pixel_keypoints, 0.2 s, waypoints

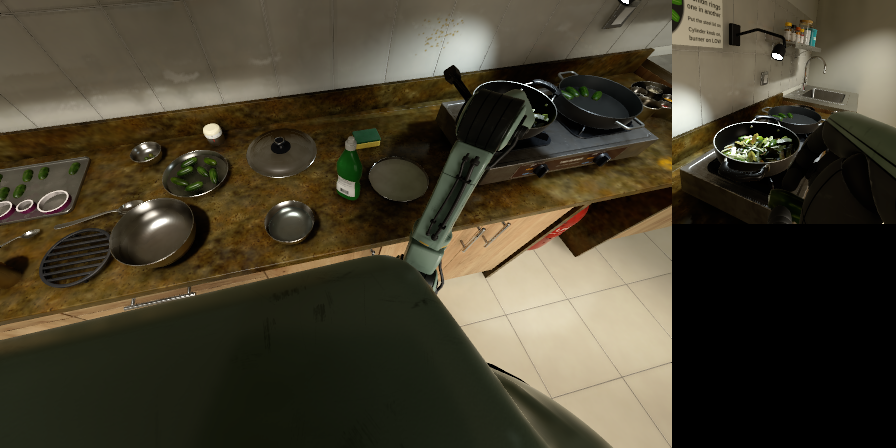R 322 -224 594, 1 -5 100, 91 -40 -3, 9, tips 23 36 129, 24 74 131, 8 54 76, -14 52 67. Base. Head 76 58. Camera 1526, 0 -53 -85

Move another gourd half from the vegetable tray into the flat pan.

R675320499636355499643349500t501506498i501495498m500500500r500500500 B559500503
